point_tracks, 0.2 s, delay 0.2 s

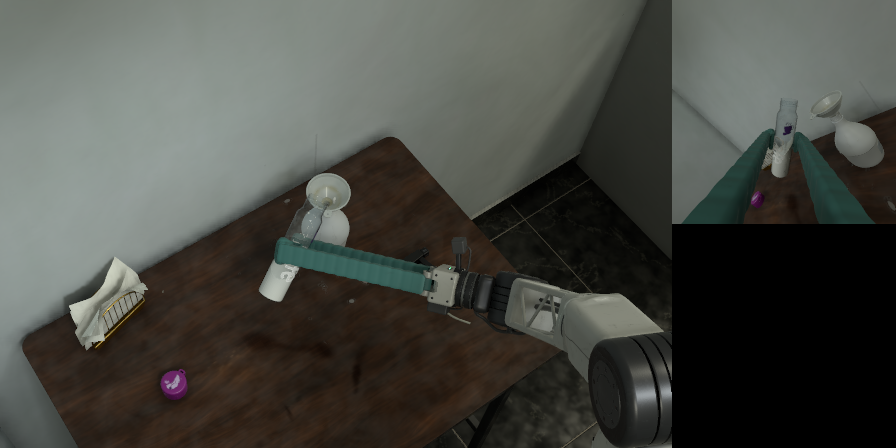R -74 48 1749, -93 -20 30, 33 -9 94, 48. Camera 1700, 4 -52 -85
0: (356.3, 263.4, 1.713)
1: (287.7, 251.4, 1.717)
2: (301.3, 247.0, 1.781)

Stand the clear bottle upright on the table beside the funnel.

0: (390.2, 259.4, 1.720)
1: (321.2, 257.7, 1.723)
2: (331.1, 244.8, 1.779)
